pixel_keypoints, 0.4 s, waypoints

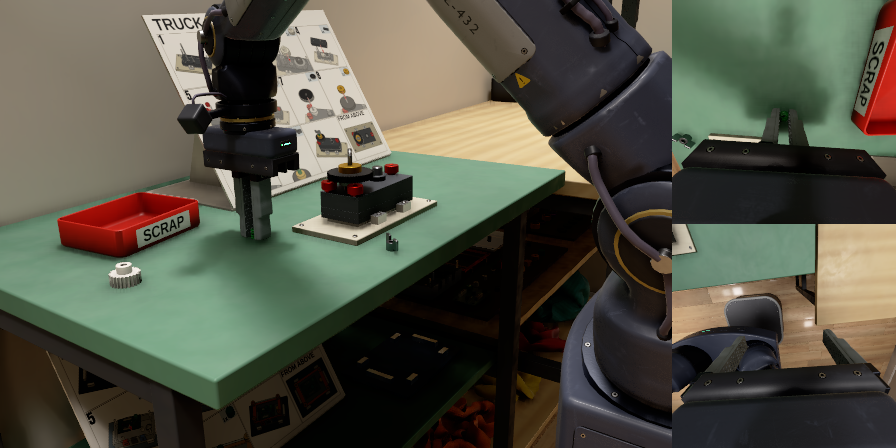R 384 -258 911, 3 95 31, 62 -26 74, 110. L -97 4 798, 3 95 30, -80 -16 58, 12. Camera 263, -3 -95 -31

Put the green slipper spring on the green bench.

R784109500 L413360501403502510438514492
